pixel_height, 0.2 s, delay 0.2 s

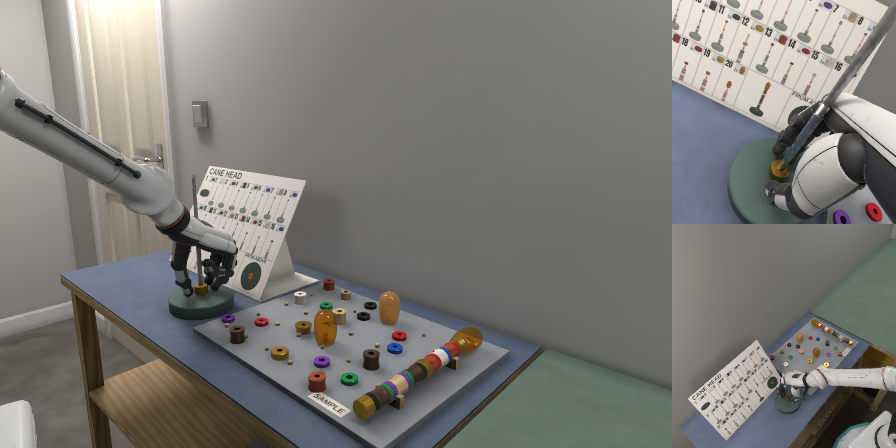R -296 375 972, -16 97 20, 67 -5 74, 37, tips 21 38 176, 34 96 178, 9 96 178, -14 57 94, -31 55 85. Base. Camera 429, 0 24 97, 100 0 0

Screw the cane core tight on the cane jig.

R200283055501475501501t500499501m500501500r500500500l500500500 B500500500
